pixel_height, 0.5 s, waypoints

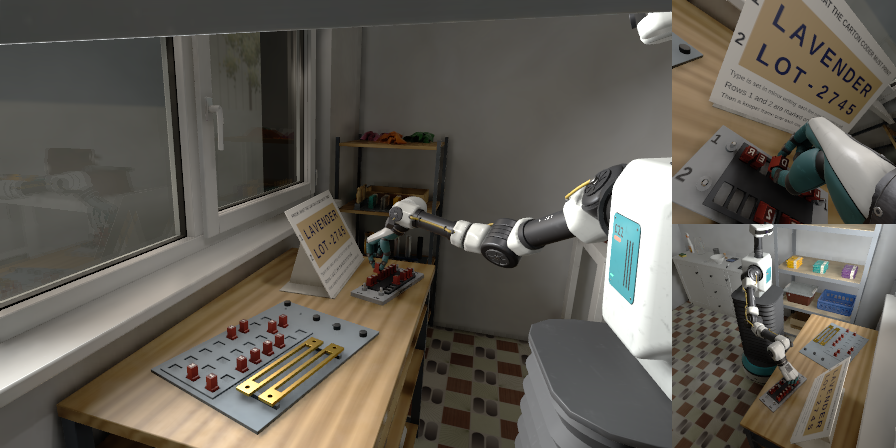R 142 464 1294, 0 100 0, -81 0 59, 6, tips 15 30 124, 16 57 126, 7 44 70, -10 41 62, -22 40 56. Base. Camera 544, 0 25 97, 100 -2 0

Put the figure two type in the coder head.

R375273048499501499494t500504499i500496499m500500501r500500500l500499500 B500500500
